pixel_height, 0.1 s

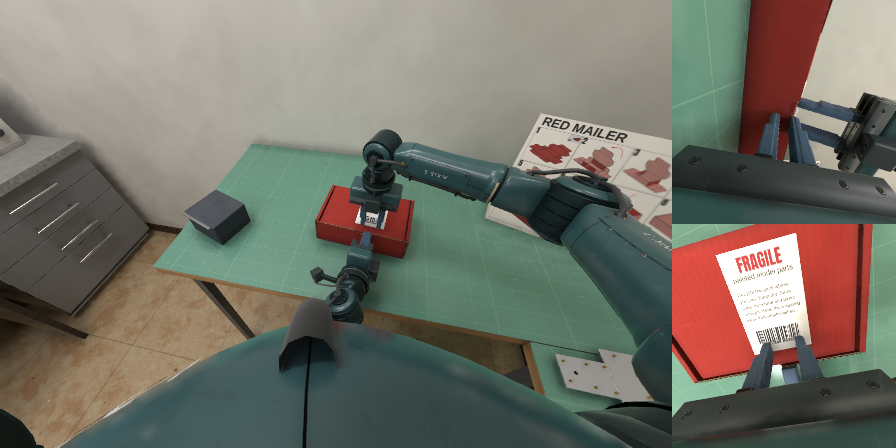R 90 465 417, 0 100 1, 96 0 -29, 30. L 76 485 373, 29 21 93, 7 -98 20, 14. Base. Head -5 49. Camera 550, 0 75 66, 100 0 0

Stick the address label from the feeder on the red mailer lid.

R370224082498500500500 L365239065500500500501 B500500500 E500500
